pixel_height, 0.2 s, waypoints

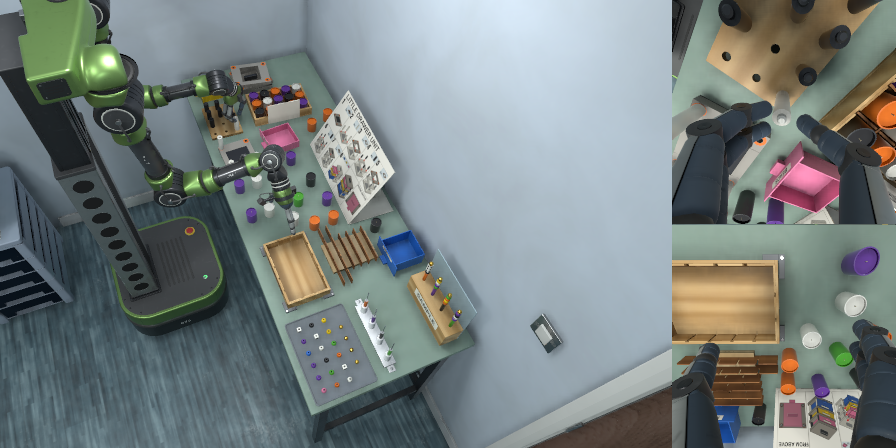R -80 1490 970, 0 100 0, -48 0 88, 126, tips 0 -75 146, 12 74 147, -12 74 147. L -304 1577 1501, -1 100 0, 59 0 81, 24, tips 0 21 146, 12 -20 146, -12 -20 147. Base. Camera 1669, 6 84 53, 100 -7 0

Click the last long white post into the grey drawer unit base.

R282213179i500500500m500500500 L235117077500500500491t500495500i500504500m500505500 B500500500
